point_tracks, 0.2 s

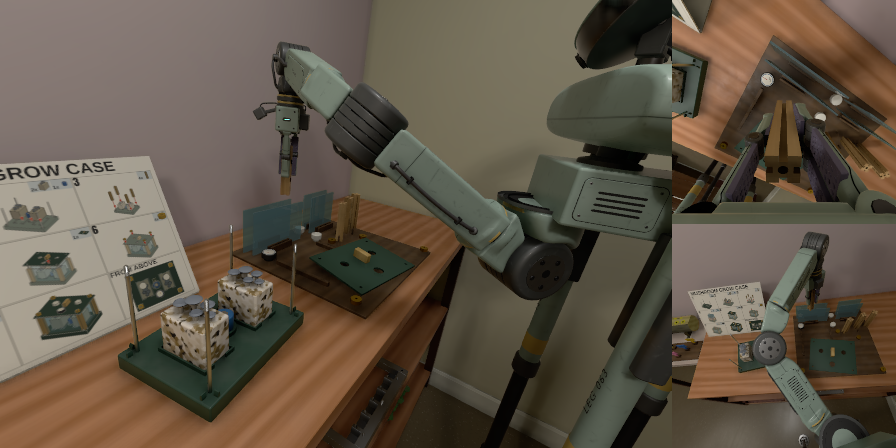R -125 -139 789, -11 93 34, 1 -34 94, 22. Base. Camera 395, 11 -93 -34
0: (288.5, 118.2, 0.748)
1: (284.3, 169.5, 0.769)
2: (287.0, 166.5, 0.809)
base: (0.000, 0.000, 0.000)

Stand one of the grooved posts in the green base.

0: (276.3, 114.4, 0.698)
1: (273.6, 169.1, 0.725)
2: (274.0, 166.6, 0.754)
